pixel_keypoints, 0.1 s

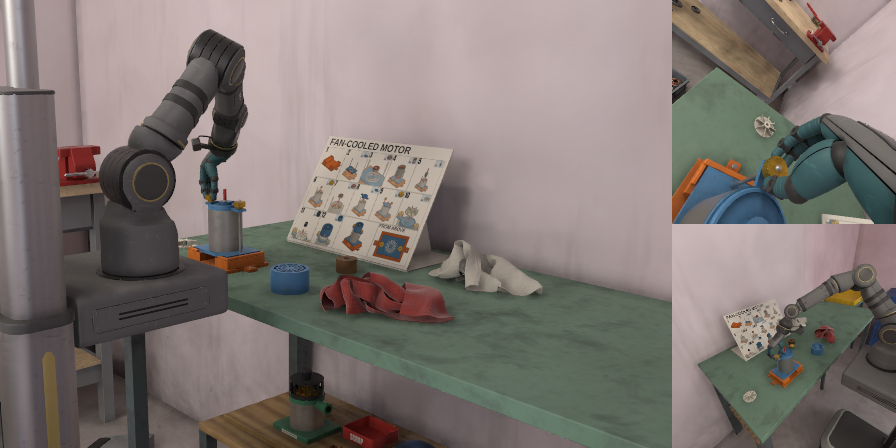R -290 -68 1880, 0 99 16, -47 -14 87, 18, tips 11 25 104, 20 55 105, 5 55 105. Base. Camera 463, 1 -98 -20

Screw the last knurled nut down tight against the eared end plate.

R374378499374456503375454497t503516495i499493498m501492497 B500500500
